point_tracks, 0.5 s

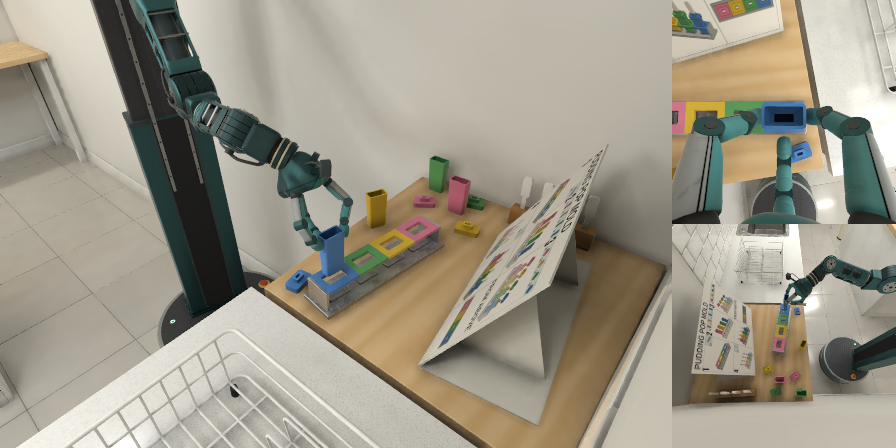R -19 23 824, 36 92 16, -93 36 2, 40, tips 0 -33 152, 28 16 152, -17 10 148. Base. Camera 1549, -5 -81 -59
0: (300.2, 174.7, 0.804)
1: (339.9, 229.8, 0.823)
2: (309.4, 241.7, 0.824)
3: (0.000, -0.033, 0.152)
4: (0.028, 0.016, 0.152)
5: (-0.017, 0.010, 0.148)
base: (0.000, 0.000, 0.000)

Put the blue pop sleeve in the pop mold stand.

0: (301.2, 185.7, 0.817)
1: (337.1, 240.8, 0.835)
2: (314.6, 249.9, 0.836)
3: (0.000, -0.023, 0.149)
4: (0.016, 0.009, 0.148)
5: (-0.017, 0.009, 0.148)
